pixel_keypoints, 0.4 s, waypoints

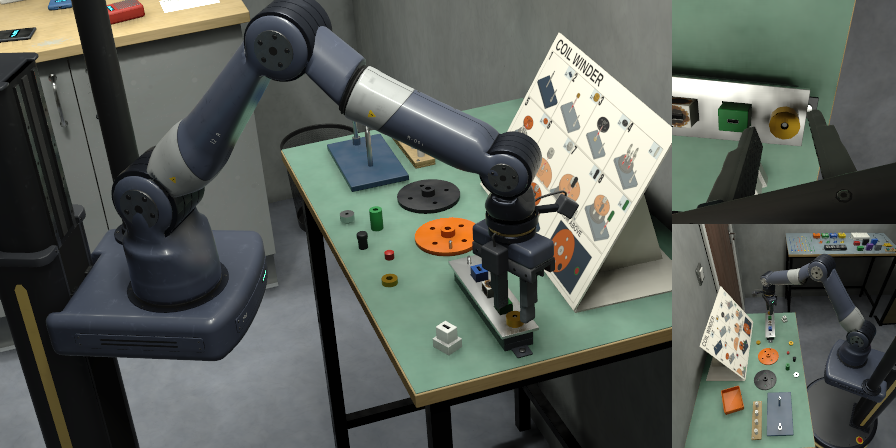R 249 114 1547, 10 86 50, 61 34 -71, 40. Base. Camera 968, -10 -86 -50

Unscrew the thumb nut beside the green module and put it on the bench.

R673525506670629497680637515 B500500500
